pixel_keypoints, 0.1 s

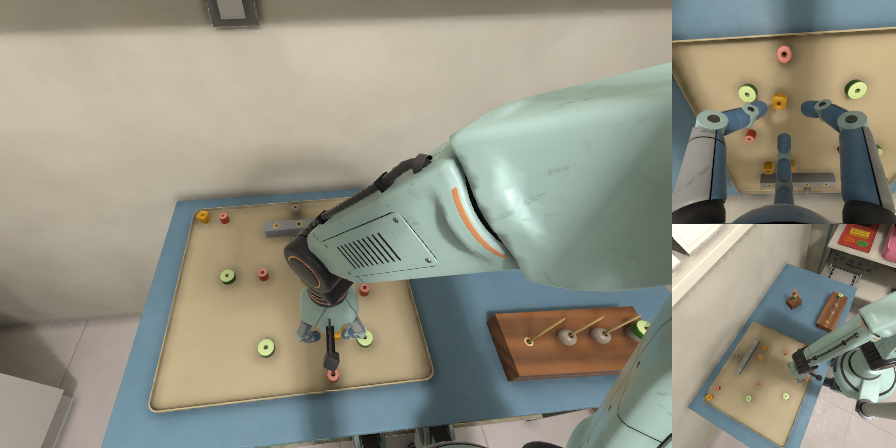R -10 187 557, 1 62 79, -89 -35 29, 45, tips 0 -30 147, 26 15 147, -26 15 147. Base. Camera 1469, 0 -62 -79

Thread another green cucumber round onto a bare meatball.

R459618519481670515449645516t500500500i500500500m500500500 B500500500
